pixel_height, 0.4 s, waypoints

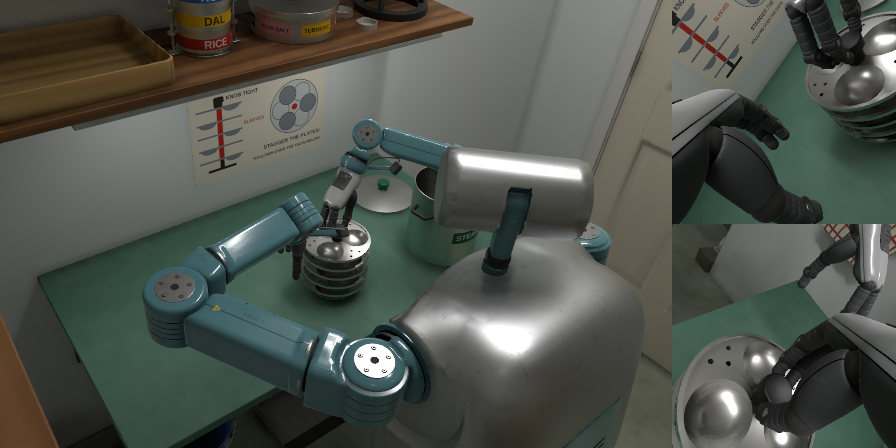R 56 863 1080, 0 100 -1, -63 0 -78, 30, tips 16 24 124, 21 69 125, 4 69 125. L -45 850 948, 0 100 0, 30 0 -95, 70, tips 15 -5 124, 21 -89 126, 4 -89 125. Base. Camera 1042, 4 62 78, 100 -6 0

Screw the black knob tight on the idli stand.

R337228176502571499482t501530489i499480493m500491497 L290259192500500500499t500500500i500499500m500501500 B500500500
